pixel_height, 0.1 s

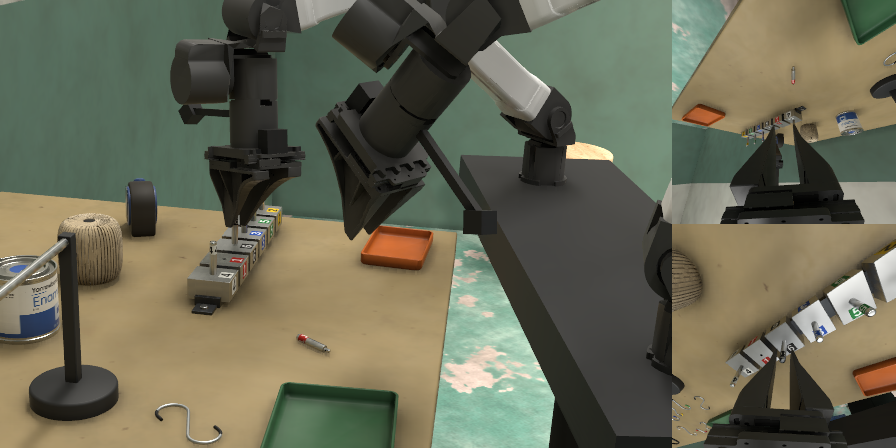R -107 393 1171, 5 98 -17, 79 7 61, 18. L 40 321 945, -45 78 43, -69 0 -72, 24. Camera 461, 1 32 95, 100 -4 0

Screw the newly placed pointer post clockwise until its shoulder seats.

R235216069500492500500 L362225139500500500500
